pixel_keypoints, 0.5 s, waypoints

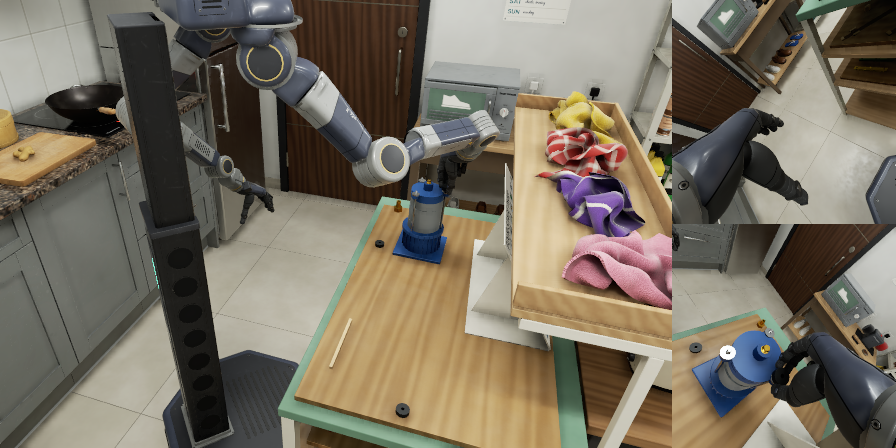R 304 -104 1351, -2 85 53, -12 -53 84, 22, tips 15 29 126, 24 65 126, 6 65 126, -10 41 66, -21 39 59. L -265 -32 1658, -2 85 53, -72 36 -60, 96, tips 15 12 123, 21 -106 124, 4 -106 125, -13 -107 122, -28 -104 102. Base. Camera 1655, 2 -85 -53

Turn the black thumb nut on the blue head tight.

R615383500607445507611441492t502519493i499491497m500492496r500500495l501501496 L418437499407493500434476499 B500500500
